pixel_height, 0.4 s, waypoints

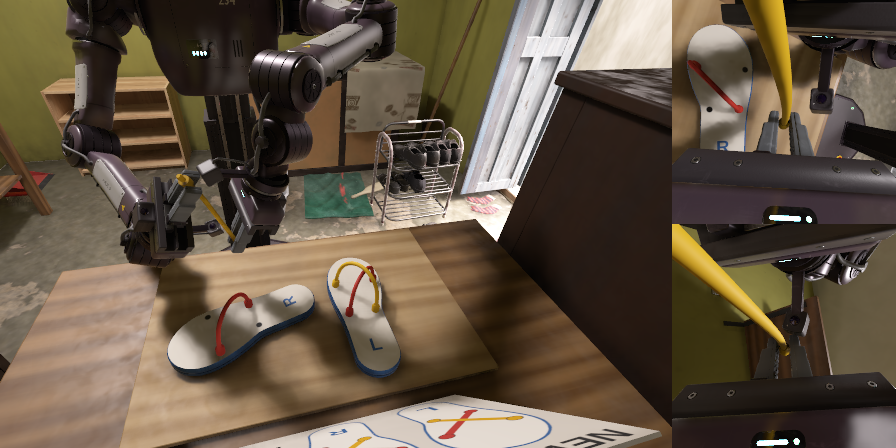R -180 228 367, 58 -76 -28, -27 -51 82, 13. L -159 380 435, -43 90 -1, -45 -20 87, 12. Camera 511, 2 61 79, 100 -3 0

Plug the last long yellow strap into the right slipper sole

R189197278531488504487 L235238140497498497488
